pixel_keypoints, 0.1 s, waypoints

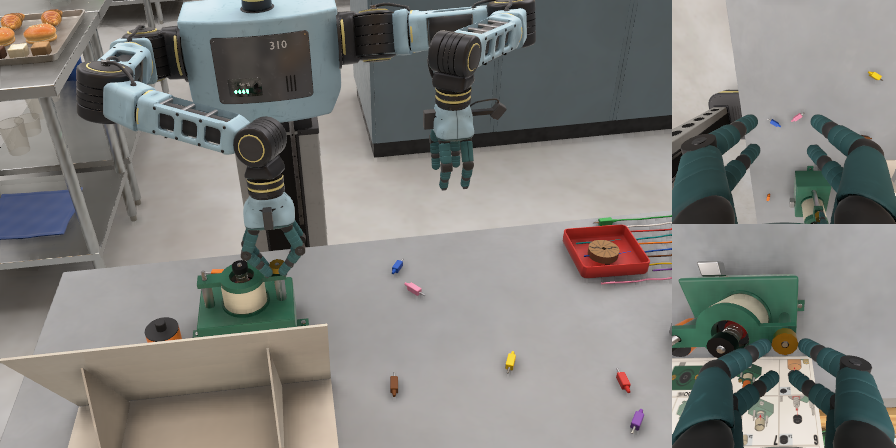R -102 71 1185, 7 91 41, 100 -9 3, 27, tips 19 -21 131, 19 23 131, -19 13 126, -19 -13 126. L 204 -94 1251, 6 82 57, 8 57 -82, 54, tips 19 35 131, 19 -35 131, -19 -35 131, -19 34 131. Base. Camera 885, -6 -82 -57

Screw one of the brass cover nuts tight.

R429459497436564489457540516t500495500i500503500m500513505r500488504 L615330500617437498607404502t500499500i500500500m500500500r500499500 B500499500
